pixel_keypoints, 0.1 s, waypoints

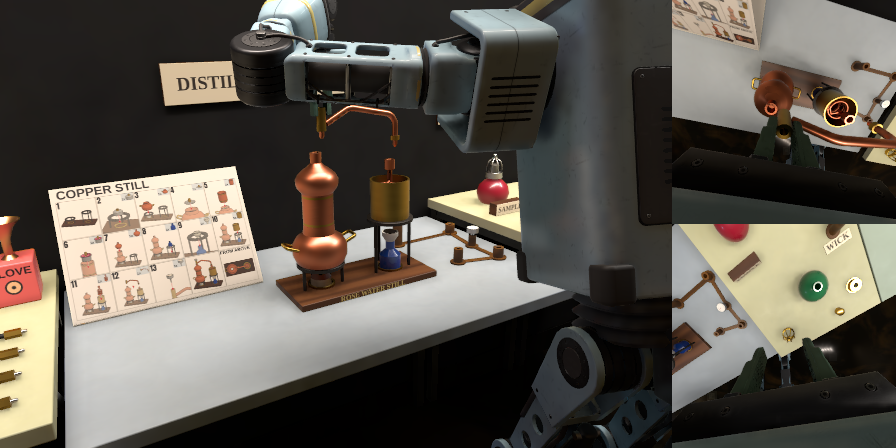R 614 -304 1267, 4 95 31, 99 -7 12, 50. L -33 -244 1075, 4 95 31, 89 -18 43, 20. Base. Camera 1257, -4 -95 -31

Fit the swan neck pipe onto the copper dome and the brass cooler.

R746244500728320500754318500 L474252485481341482472342490
